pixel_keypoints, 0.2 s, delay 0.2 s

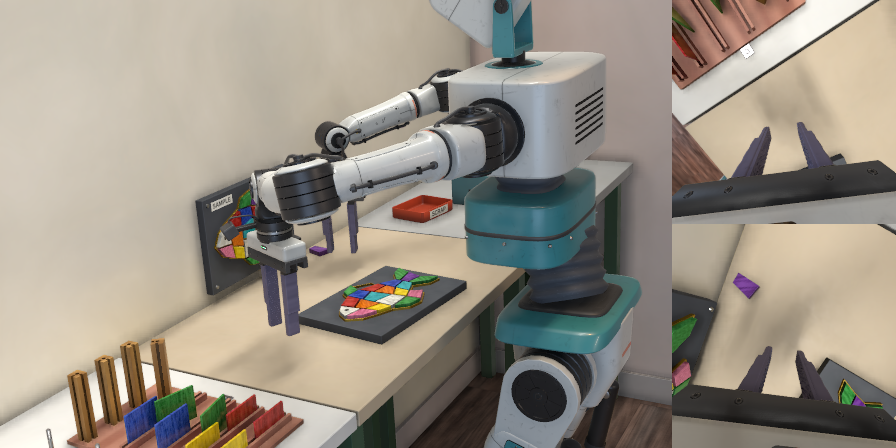R 14 51 2130, 9 93 36, 96 1 -27, 44. L -95 180 1702, 7 95 30, -58 -20 79, 49. Base. Camera 751, -8 -95 -30

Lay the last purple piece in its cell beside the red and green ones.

R490445536479521526503512546 L441554500 B500500500
